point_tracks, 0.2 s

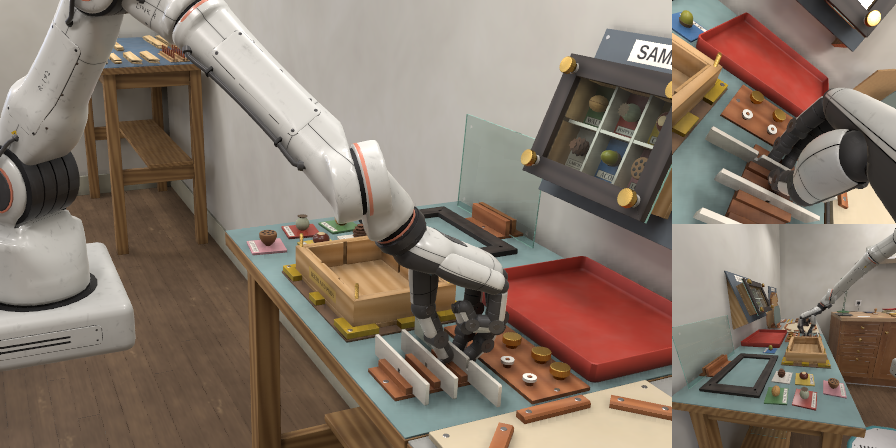R 158 163 1105, 6 94 34, 94 -17 29, 6, tips 21 53 176, 34 78 178, 9 83 178, -14 57 94, -30 56 85. Base. Camera 555, 1 -94 -33
0: (453.0, 262.7, 1.063)
1: (445.3, 348.3, 1.101)
2: (462.9, 344.2, 1.108)
3: (0.021, 0.053, 0.176)
4: (0.034, 0.078, 0.178)
5: (0.009, 0.083, 0.178)
6: (-0.014, 0.057, 0.094)
7: (-0.030, 0.056, 0.085)
base: (0.000, 0.000, 0.000)

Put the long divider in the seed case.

0: (452.9, 263.0, 1.063)
1: (447.0, 348.2, 1.102)
2: (461.0, 344.9, 1.108)
3: (0.021, 0.057, 0.176)
4: (0.034, 0.074, 0.178)
5: (0.009, 0.082, 0.178)
